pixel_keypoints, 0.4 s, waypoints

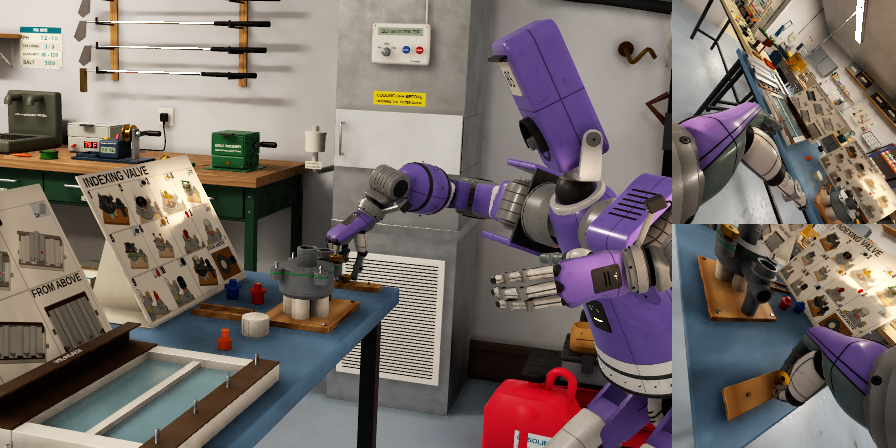R 21 110 1948, -3 98 18, -92 5 -40, 10, tips 15 29 124, 15 63 125, 7 44 68, -10 40 60. L 267 66 1283, -68 2 73, 70 -27 66, 96, tips 15 12 123, 21 -106 124, 4 -106 125, -13 -107 122. Base. Camera 1373, 3 -98 -18

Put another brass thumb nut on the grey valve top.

R511471497513553496504554498t500508499i501493498m500500497r500501497 L760570500 B500500500
